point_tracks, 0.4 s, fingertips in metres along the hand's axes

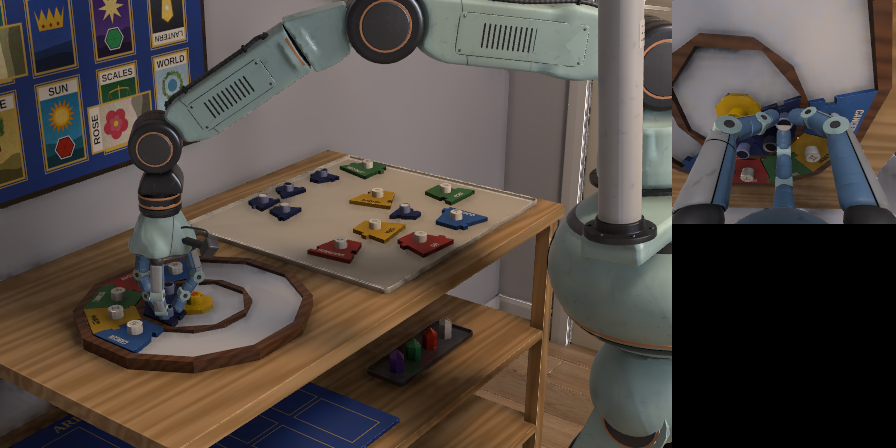R -247 119 1504, 0 93 37, -90 16 -40, 15, tips 0 -15 145, 13 7 146, -14 8 146. Base. Camera 707, -1 -93 -37
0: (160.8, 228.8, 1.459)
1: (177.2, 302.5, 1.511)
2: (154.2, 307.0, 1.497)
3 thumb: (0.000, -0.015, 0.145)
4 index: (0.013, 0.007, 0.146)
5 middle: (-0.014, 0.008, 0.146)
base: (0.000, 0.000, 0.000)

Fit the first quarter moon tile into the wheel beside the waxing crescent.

0: (160.8, 228.7, 1.459)
1: (178.9, 302.1, 1.512)
2: (152.4, 307.3, 1.496)
3 thumb: (0.000, -0.018, 0.146)
4 index: (0.016, 0.008, 0.146)
5 middle: (-0.017, 0.010, 0.146)
